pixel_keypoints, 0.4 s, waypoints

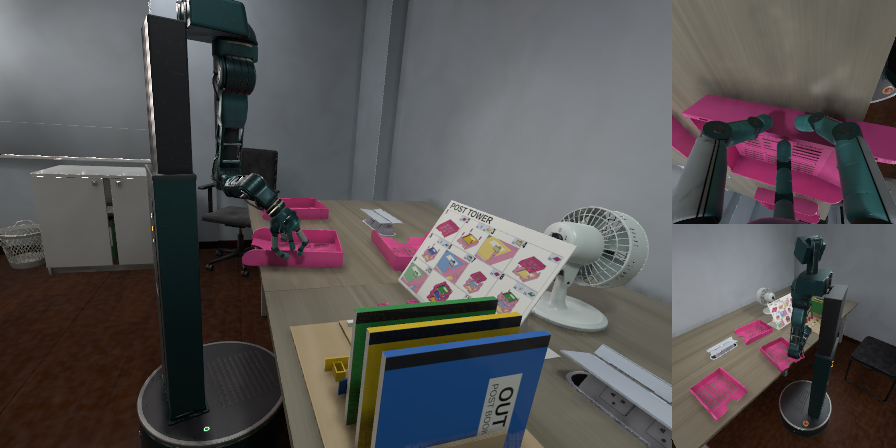R -140 87 1114, 15 81 56, -92 -9 38, 31, tips 0 -25 152, 20 12 152, -20 12 152. Base. Camera 1211, 7 -96 -27

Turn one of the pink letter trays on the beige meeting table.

R449504516466550513450547516t500499501i502501501m496502502
